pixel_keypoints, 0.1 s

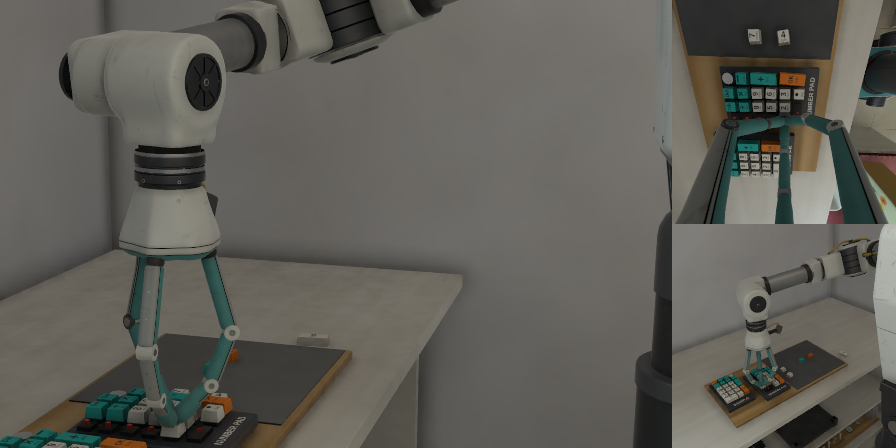R -145 165 940, -2 98 19, 72 15 -68, 0, tips 0 -4 198, 5 3 198, -5 4 199. Base. Camera 399, 1 -98 -20

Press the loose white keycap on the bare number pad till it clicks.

R336606504329795506347807502t500511497i486491495m515490494 B500500500
